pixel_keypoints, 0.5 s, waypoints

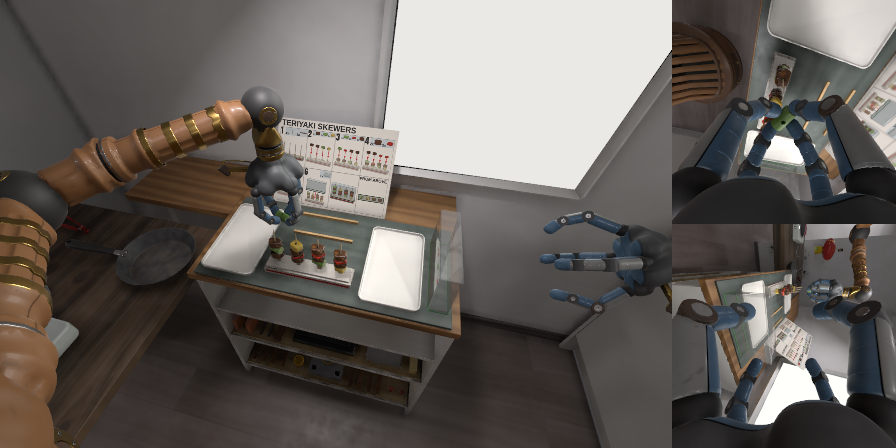R 452 77 630, -92 7 40, -5 -100 5, 112, tips 0 -66 179, 66 0 179, 0 66 178, -66 0 178. L -139 -24 792, 1 71 71, -74 -47 48, 31, tips 0 23 179, 19 0 177, 0 -27 179, -19 0 177. Base. Head 7 45. Camera 759, 0 -71 -71

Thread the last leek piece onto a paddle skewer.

R793552500721605500715504501t500500500i500500500m500500500r500500500 L425424492429477488438487497t500490495i495500498m500516492r504499498 B500500500
